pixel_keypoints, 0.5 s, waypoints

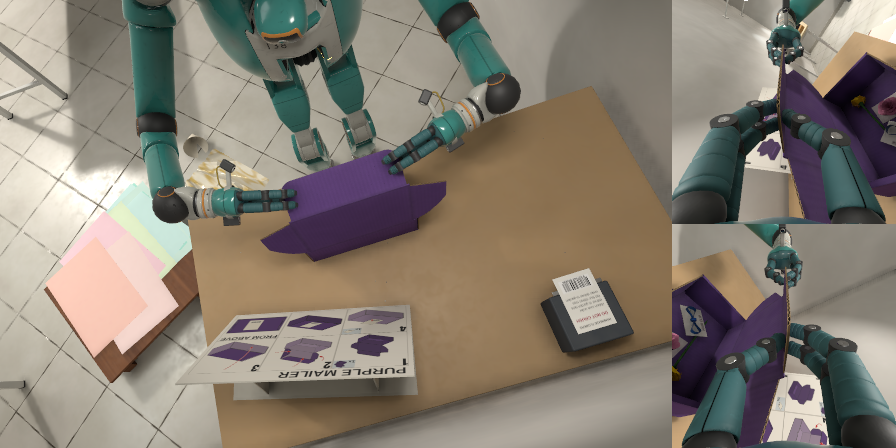R -90 -49 847, 100 -5 -5, -4 11 -99, 0, tips 0 -5 145, 12 10 146, -12 8 147. L 108 -115 830, -84 54 10, 5 -11 99, 0, tips 0 5 145, 12 -11 146, -12 -9 146. Base. Camera 1022, -18 -31 -93

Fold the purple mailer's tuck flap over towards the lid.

R401470554457466534454460538t500516490i500484493m500484492 L605366554555416531553407535t500483491i500517492m500513494 B500500500
